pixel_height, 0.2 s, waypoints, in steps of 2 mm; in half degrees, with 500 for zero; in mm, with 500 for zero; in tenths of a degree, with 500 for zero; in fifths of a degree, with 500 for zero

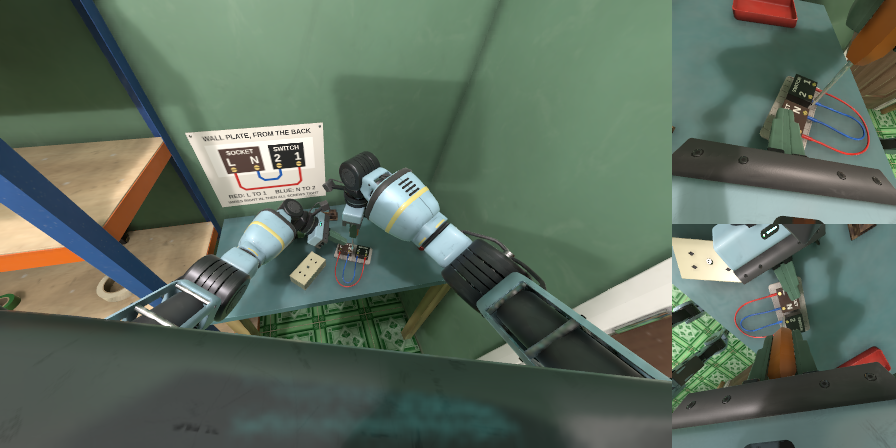R 55 494 437, 1 100 4, 29 -4 96, 23. L 23 600 479, 80 60 -3, -4 0 -100, 0. Base. Head 6 47. Camera 1444, 0 73 68, 100 0 0

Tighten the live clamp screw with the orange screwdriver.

R352229474500450498477 L341241419499500501500 B500500500
